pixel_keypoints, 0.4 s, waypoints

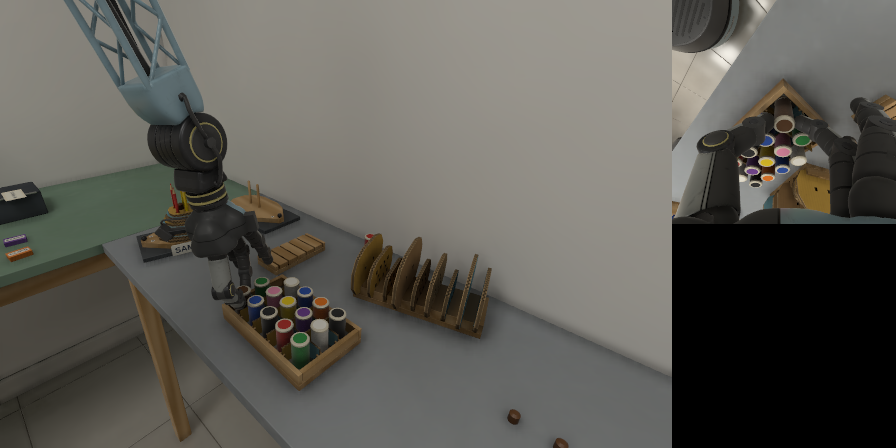R -174 119 648, 14 86 49, 2 -50 87, 24, tips 0 -24 175, 30 95 176, 0 23 177, -30 98 176. Base. Camera 477, 2 -89 -45

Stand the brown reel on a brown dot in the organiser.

R385514501401609497408583504t500499500i500500500m500501500r500501499 B500500500
